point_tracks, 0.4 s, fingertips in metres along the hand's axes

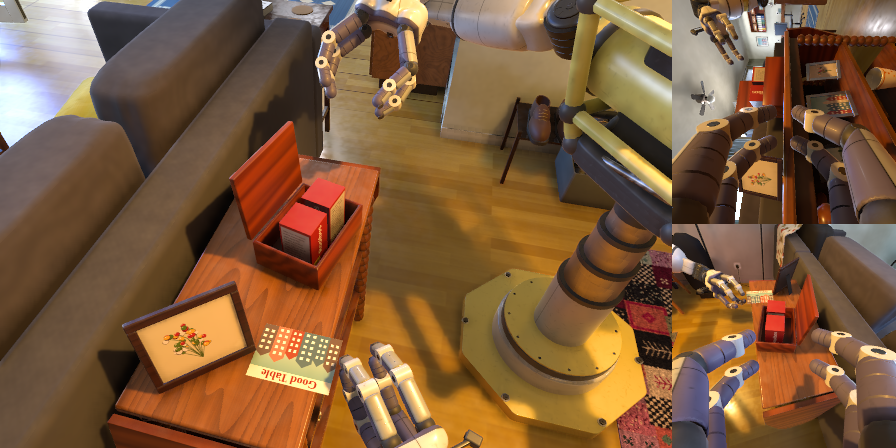R 40 -272 947, -42 91 -3, -89 -41 21, 92, tips 29 -59 235, 29 59 234, -29 59 235, -29 -59 235. L 49 252 802, -41 -67 62, 0 68 73, 23, tips 29 25 234, 29 -24 234, -29 -24 234, -29 24 235. Camera 759, 0 -68 -73
0: (378.6, 40.0, 0.951)
1: (379.0, 101.2, 0.935)
2: (330.4, 82.6, 0.959)
3 thumb: (0.029, -0.059, 0.235)
4 index: (0.029, 0.059, 0.234)
5 middle: (-0.029, 0.059, 0.235)
6 ring: (-0.029, -0.059, 0.235)
10: (396.8, 431.0, 0.728)
11: (362.3, 371.7, 0.818)
12: (363.4, 360.5, 0.787)
13 thumb: (0.029, 0.025, 0.234)
14 index: (0.029, -0.024, 0.234)
15 middle: (-0.029, -0.024, 0.234)
16 ring: (-0.029, 0.024, 0.235)

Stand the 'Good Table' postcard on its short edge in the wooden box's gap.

0: (378.5, 40.1, 0.951)
1: (379.0, 101.3, 0.935)
2: (330.4, 82.6, 0.959)
5 middle: (-0.029, 0.059, 0.234)
6 ring: (-0.029, -0.060, 0.235)
10: (389.8, 429.3, 0.730)
11: (356.2, 370.0, 0.820)
12: (357.1, 358.9, 0.788)
14 index: (0.029, -0.025, 0.234)
15 middle: (-0.029, -0.025, 0.234)
16 ring: (-0.029, 0.024, 0.234)
